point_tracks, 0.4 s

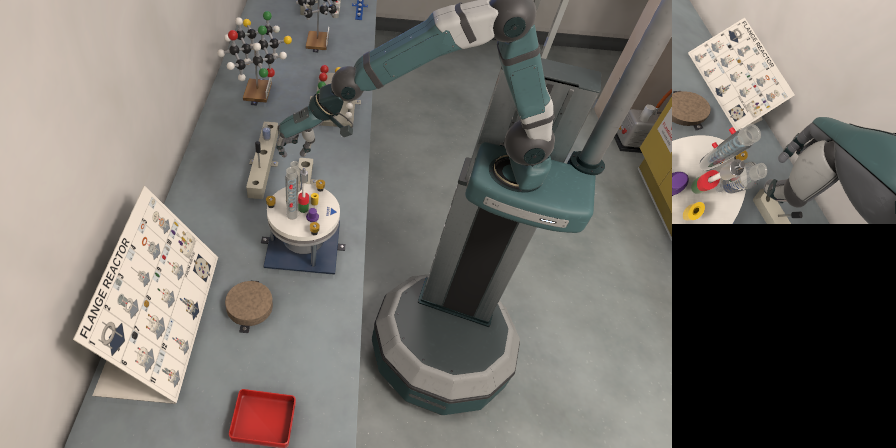R -106 -179 1306, -12 55 82, -98 5 -18, 18, tips 15 23 124, 15 69 126, 7 44 65. Base. Camera 1173, 5 -67 -74
0: (295.1, 116.8, 1.207)
1: (299.9, 151.2, 1.309)
2: (284.8, 151.7, 1.302)
3: (0.015, 0.023, 0.124)
4: (0.015, 0.069, 0.126)
5: (0.007, 0.044, 0.065)
base: (0.000, 0.000, 0.000)

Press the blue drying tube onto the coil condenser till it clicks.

0: (286.1, 105.7, 1.281)
1: (291.4, 142.1, 1.377)
2: (277.4, 140.4, 1.375)
3: (0.015, 0.024, 0.124)
4: (0.016, 0.070, 0.126)
5: (0.007, 0.043, 0.074)
